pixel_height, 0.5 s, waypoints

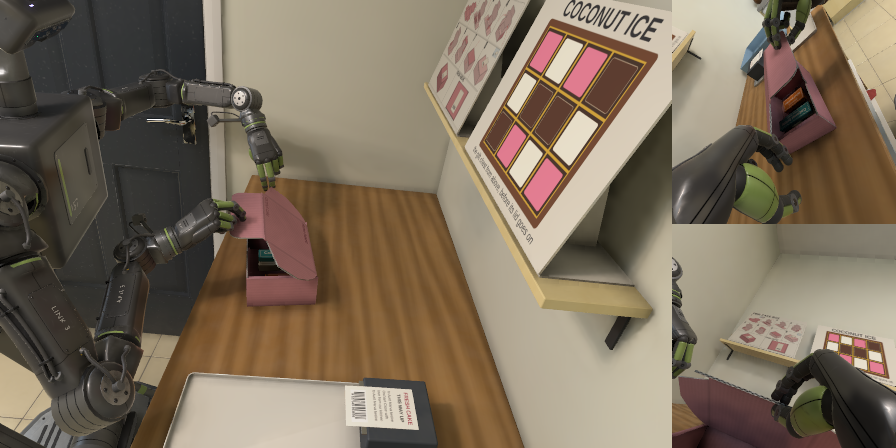R -163 528 868, 76 35 55, 39 -92 5, 1, tips 15 37 124, 23 52 124, 8 54 124, -10 43 56, -22 42 51. L -137 561 1129, 19 98 8, -39 0 92, 31, tips 15 -24 124, 24 -70 125, 6 -70 125, -10 -40 66, -21 -39 59. Base. Camera 706, 5 51 86, 100 -10 0

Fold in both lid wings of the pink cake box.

R247208203499499504531t500486500i500517501m499516501r500498508l501497506 L265181145t500500500i500500500m500499499r500500500l499500499 B500500500
